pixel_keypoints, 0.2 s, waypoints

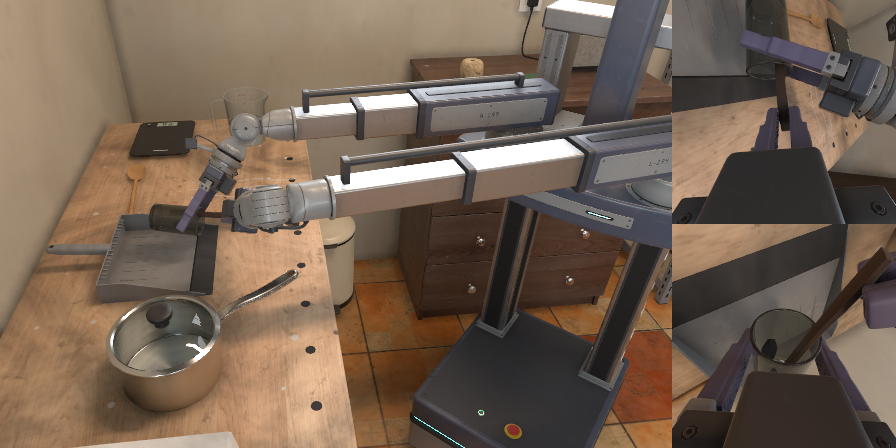R -315 2 1174, -53 85 4, -1 4 -100, 60. L -222 -19 1130, -47 4 88, 9 -99 9, 11. Camera 757, 0 -82 -58

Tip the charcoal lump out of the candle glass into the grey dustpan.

R380428500356499497347500503 L410478500391476500390491501
